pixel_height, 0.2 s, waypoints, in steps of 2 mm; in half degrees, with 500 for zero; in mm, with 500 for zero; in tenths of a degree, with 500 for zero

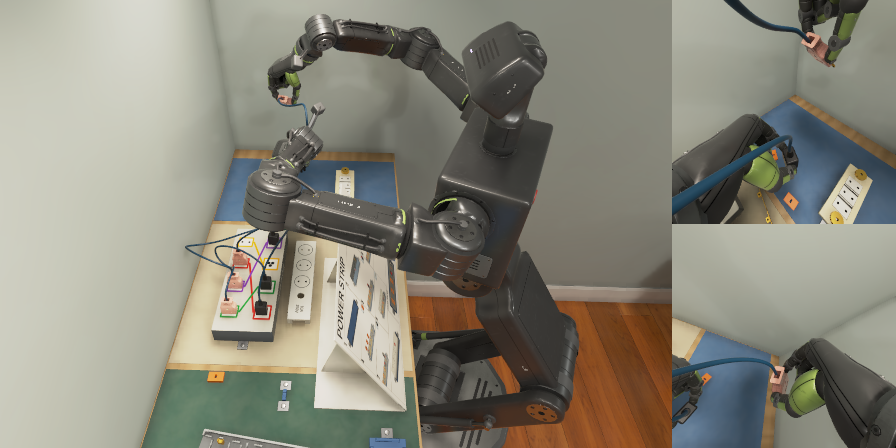R -132 644 1148, 2 100 8, -94 -1 35, 17, tips 14 24 124, 15 67 125, 7 45 63, -10 44 56, -23 42 50. L -93 772 1040, 30 83 47, 88 -6 -46, 11, tips 15 -28 124, 15 -63 125, 7 -45 63, -10 -43 56, -22 -42 51. Base. Camera 1768, 0 70 72, 100 -1 0

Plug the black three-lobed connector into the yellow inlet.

R275118542478493509486t503525493i504477492m500500500r500500500l500500500 L294166506500488500489t505462482i508537479m500500500r500501500l501501501 B500501500
